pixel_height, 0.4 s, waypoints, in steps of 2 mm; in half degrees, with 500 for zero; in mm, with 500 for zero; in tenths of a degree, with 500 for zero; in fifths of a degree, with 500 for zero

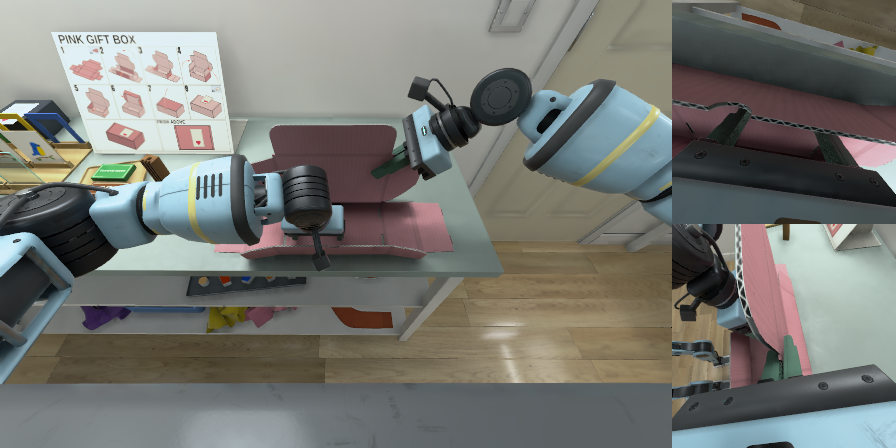R 82 323 373, -71 70 10, -1 -15 99, 2. L -42 468 324, 0 95 32, -100 0 1, 89. Base. Head 0 53. Camera 1286, 0 80 60, 100 0 0

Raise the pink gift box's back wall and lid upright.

R376146488483500499498 L317238402498501500501 B500500500
